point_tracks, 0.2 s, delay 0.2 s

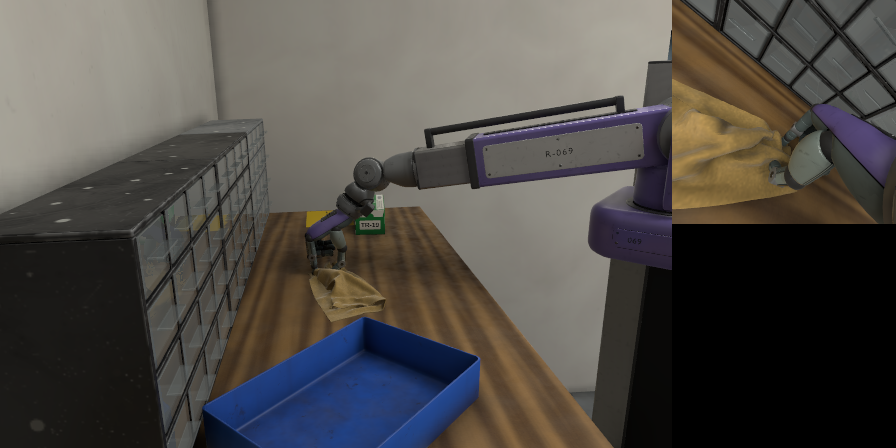R -24 98 1138, 5 96 27, -100 4 4, 11, tips 16 26 120, 16 69 123, 7 34 83, -9 30 75, -17 31 67. Camera 423, -3 -96 -28
0: (320.7, 214.8, 1.106)
1: (330.8, 267.5, 1.138)
2: (316.8, 268.1, 1.139)
3: (0.016, 0.026, 0.120)
4: (0.016, 0.069, 0.123)
5: (0.007, 0.034, 0.083)
6: (-0.009, 0.030, 0.075)
7: (-0.017, 0.031, 0.067)

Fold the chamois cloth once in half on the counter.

0: (317.3, 215.9, 1.107)
1: (326.4, 268.6, 1.139)
2: (315.3, 269.1, 1.140)
3: (0.016, 0.029, 0.120)
4: (0.016, 0.064, 0.122)
5: (0.007, 0.032, 0.076)
6: (-0.009, 0.029, 0.069)
7: (-0.016, 0.030, 0.061)
